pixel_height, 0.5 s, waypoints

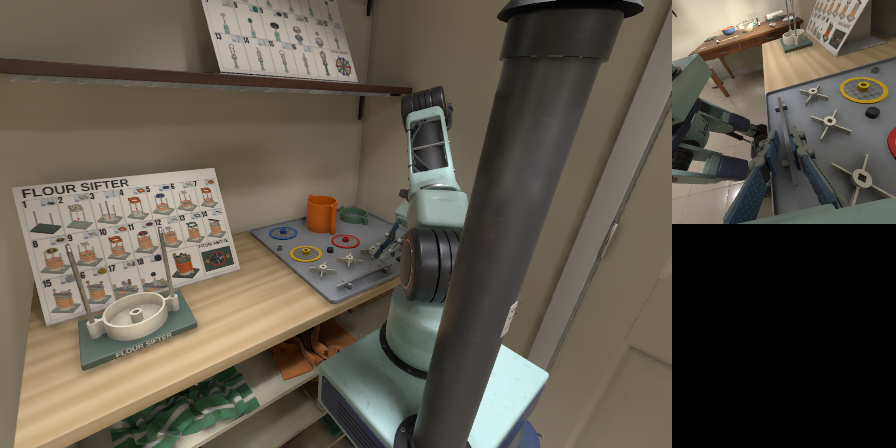R 156 430 784, -63 59 -50, -62 0 78, 19. Base. Camera 499, 2 40 92, 100 -6 0

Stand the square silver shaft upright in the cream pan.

R380265029500500500500 B500500500
